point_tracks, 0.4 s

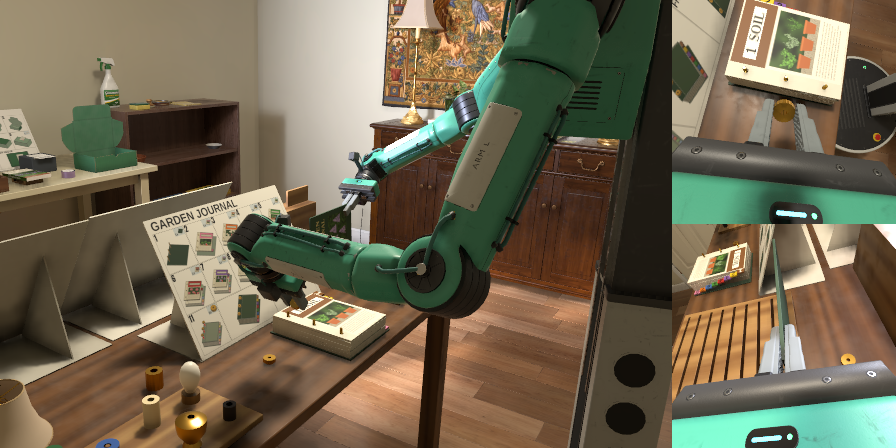R 26 -38 1722, -46 66 -59, -84 -12 52, 4. L -81 152 1178, 29 60 75, 87 17 -47, 24. Base. Camera 612, 3 -96 -29
0: (361.8, 183.9, 1.793)
1: (347.3, 210.2, 1.716)
2: (340.4, 209.3, 1.728)
10: (272.0, 267.2, 1.088)
11: (303.6, 302.7, 1.167)
12: (285.1, 297.5, 1.188)
base: (0.000, 0.000, 0.000)

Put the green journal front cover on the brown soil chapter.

0: (363.2, 164.5, 1.778)
1: (347.9, 188.1, 1.697)
2: (341.8, 187.6, 1.708)
10: (272.2, 267.0, 1.088)
11: (298.8, 301.2, 1.173)
12: (290.2, 298.7, 1.182)
